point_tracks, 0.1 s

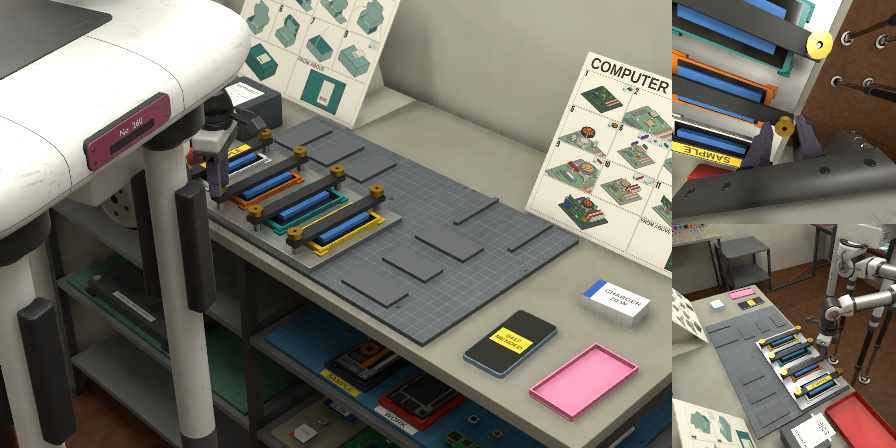R -206 -71 1974, 1 84 54, -22 53 -82, 32. Base. Camera 1929, -2 -84 -54
0: (213.3, 122.4, 1.909)
1: (222.6, 175.6, 1.995)
2: (213.6, 190.5, 1.952)
base: (0.000, 0.000, 0.000)

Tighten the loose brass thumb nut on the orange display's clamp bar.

0: (212.7, 122.4, 1.909)
1: (214.4, 176.0, 1.995)
2: (220.8, 190.3, 1.953)
